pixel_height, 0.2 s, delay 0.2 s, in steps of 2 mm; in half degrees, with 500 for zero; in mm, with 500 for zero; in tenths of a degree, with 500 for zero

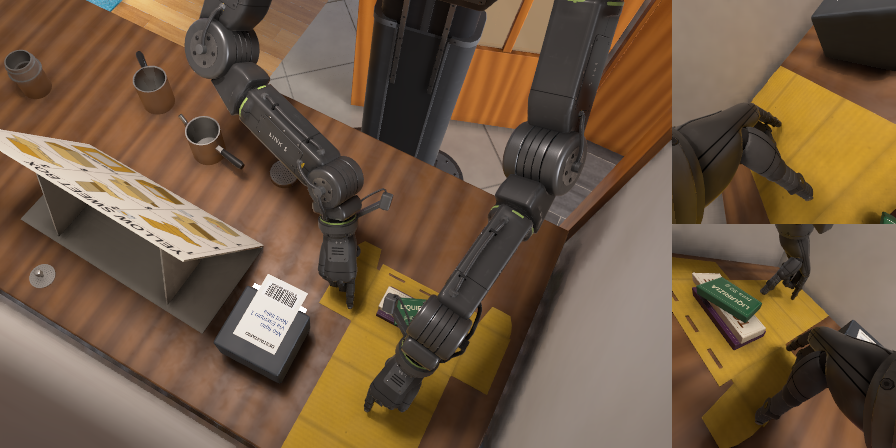R 54 950 329, 19 98 -1, -12 2 -99, 61, tips 12 -11 103, 13 89 104, 5 37 62, -8 34 56, -17 33 50. L 107 948 146, 9 99 11, 62 -14 77, 61, tips 13 11 103, 13 -89 104, 5 -37 63, -8 -34 55, -18 -33 50. Base. Camera 1758, 2 91 42, 100 -3 0

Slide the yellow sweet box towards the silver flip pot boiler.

R351280394500499500500t500500500i500500500m500500500l500500499 L384384394500500500499t500499500i500500500m500500500l500500500 B500500500
